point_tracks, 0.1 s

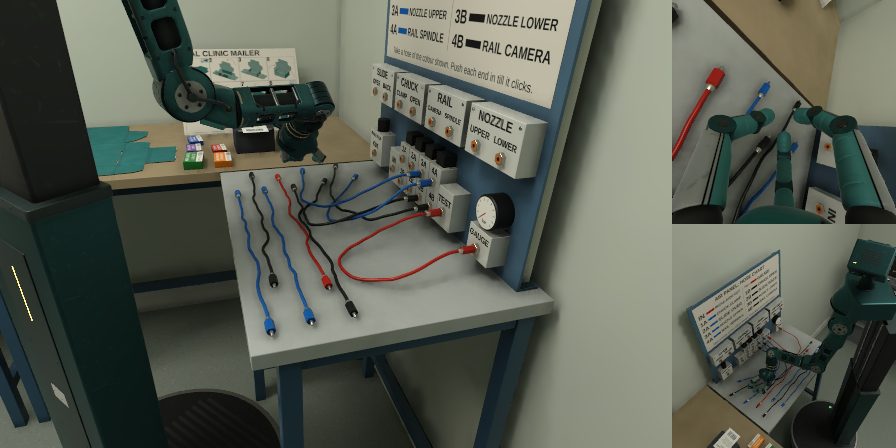R -73 -183 1147, 13 15 98, 88 -47 -5, 27, tips 0 -22 152, 19 11 153, -19 11 153. Base. Camera 444, 2 -89 -46
0: (296.3, 135.7, 1.030)
1: (298.5, 156.2, 1.148)
2: (314.7, 147.4, 1.146)
3: (0.000, -0.022, 0.152)
4: (0.019, 0.011, 0.153)
5: (-0.019, 0.011, 0.153)
base: (0.000, 0.000, 0.000)

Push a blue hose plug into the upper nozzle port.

0: (296.6, 135.9, 1.070)
1: (293.2, 157.6, 1.185)
2: (308.9, 149.0, 1.189)
4: (0.019, 0.011, 0.152)
5: (-0.019, 0.010, 0.153)
